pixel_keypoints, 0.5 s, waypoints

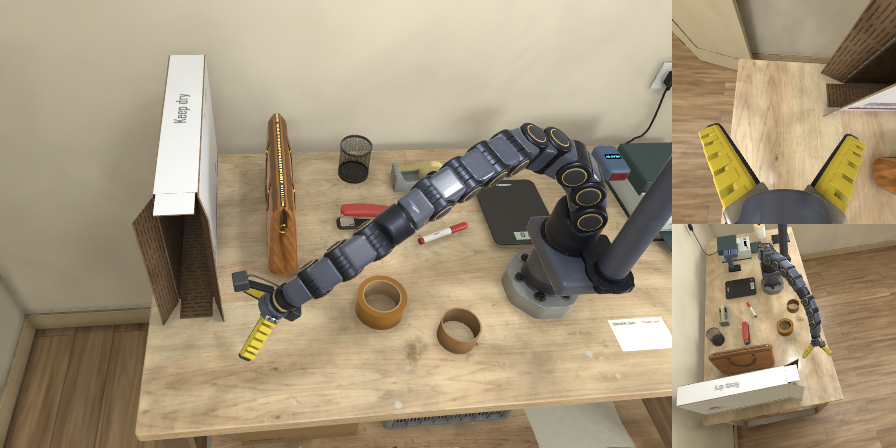R -157 172 959, -72 49 48, -5 -74 67, 88. Camera 1878, 7 -67 -74

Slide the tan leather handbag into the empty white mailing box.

R412620546355692529362618525
